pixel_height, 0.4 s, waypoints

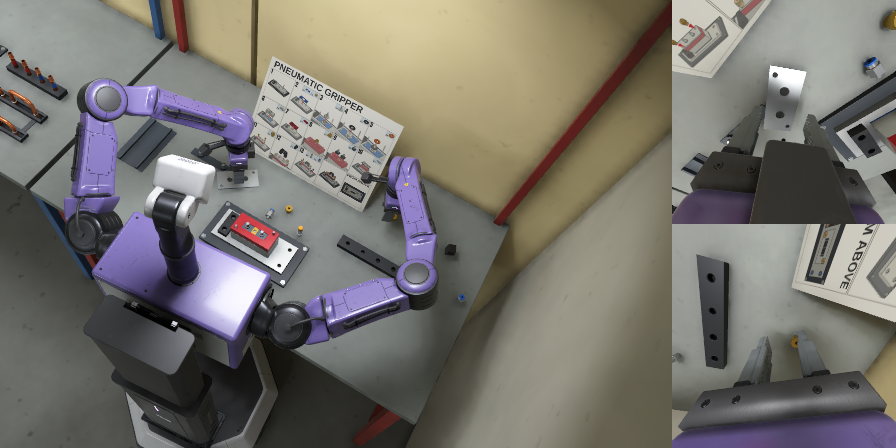R 344 1467 806, -1 100 0, 9 0 100, 38. L -86 1480 917, 0 100 0, 14 0 -99, 62. Base. Camera 1547, 12 88 45, 99 -13 0

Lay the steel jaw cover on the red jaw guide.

R398208068501498499500 L237168067 B500500500
